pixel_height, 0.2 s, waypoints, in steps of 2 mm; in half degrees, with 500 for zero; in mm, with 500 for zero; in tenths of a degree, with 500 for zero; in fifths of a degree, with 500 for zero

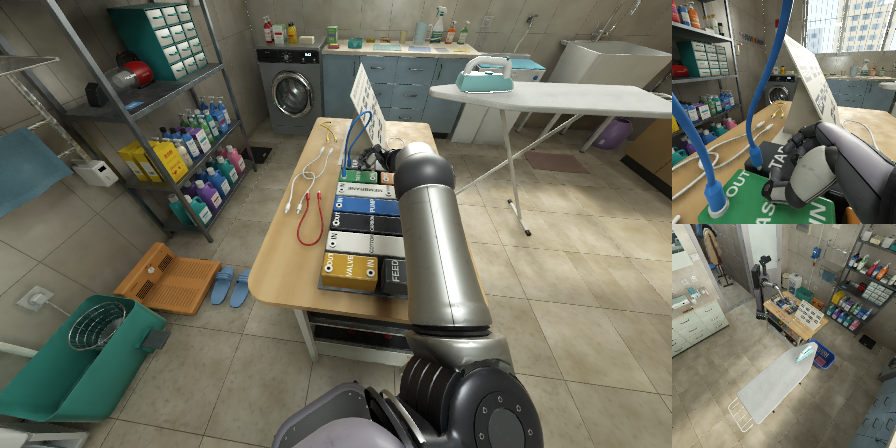R 76 432 669, -76 63 19, 15 -11 98, 14, tips 14 21 91, 14 58 92, 5 37 62, -8 34 55. Base. Head -28 48. Camera 1286, 0 74 67, 100 0 0

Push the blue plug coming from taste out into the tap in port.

R353162427502500500500t500499500i500500500m500500500r500500500 B500500500 E500500
